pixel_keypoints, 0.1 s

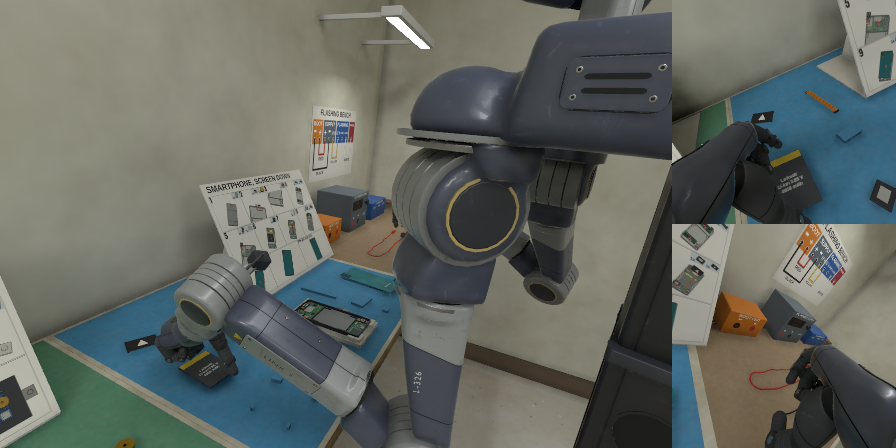R 189 27 1082, -23 80 55, -26 -60 76, 22, tips 17 21 106, 17 72 108, 6 44 75, -10 40 66, -21 39 60. L -212 218 600, 10 83 55, 86 21 -47, 63, tips 15 6 124, 15 -100 125, 6 -44 74, -10 -40 66, -21 -39 60. Base. Camera 434, 8 -96 -28

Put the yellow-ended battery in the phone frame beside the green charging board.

R575462500t500500500i500500500m500500500r500500500l500500500 L348631511390720509353690512t500500500i500500500m500500500r500500499l500500500 B500500500
